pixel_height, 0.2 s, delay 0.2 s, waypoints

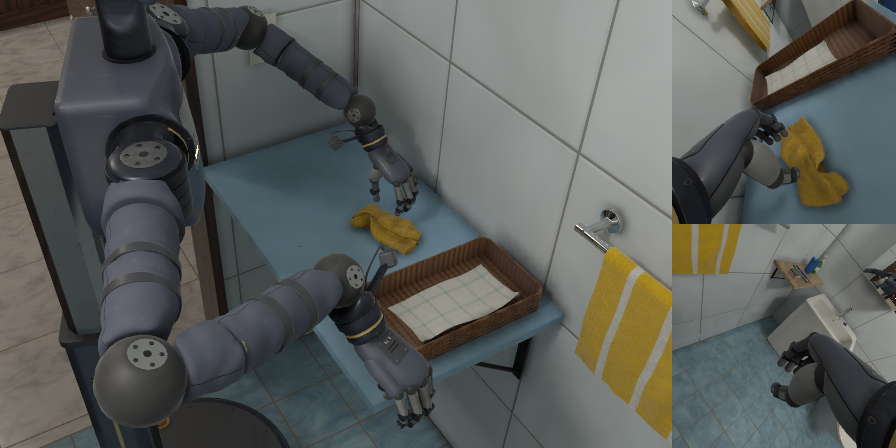R 97 897 661, 0 100 0, 81 0 -58, 26, tips 15 26 125, 21 68 125, 4 67 125, -12 68 122, -28 70 109. L 121 1069 1331, 0 100 0, -74 0 67, 52, tips 15 -14 125, 21 -80 126, 4 -80 125, -12 -81 122, -28 -83 109. Base. Camera 1152, 0 65 76, 100 0 0

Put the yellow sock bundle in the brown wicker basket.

R401398255500500500501t500500500i500501500m500501500r500499500l500500500 L387204077500500500499t500500500i500500500m500501500r500500500l500501500 B500500500
